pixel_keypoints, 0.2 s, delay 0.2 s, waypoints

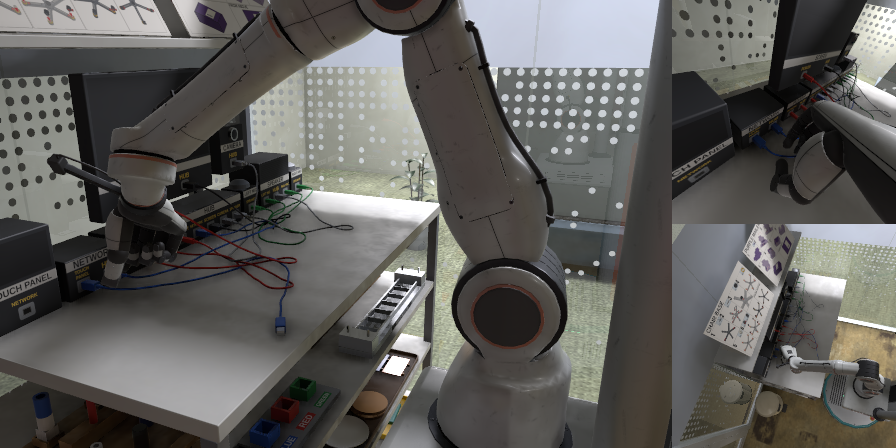R -371 93 947, -35 90 28, -1 -30 95, 11, tips 24 44 155, 25 90 157, 9 62 105, -14 57 93, -30 56 84. Base. Camera 415, -1 -95 -30

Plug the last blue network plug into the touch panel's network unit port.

R306482501288586494292573499t500500500i500501500m500500499r500500499l500500500 B500500500
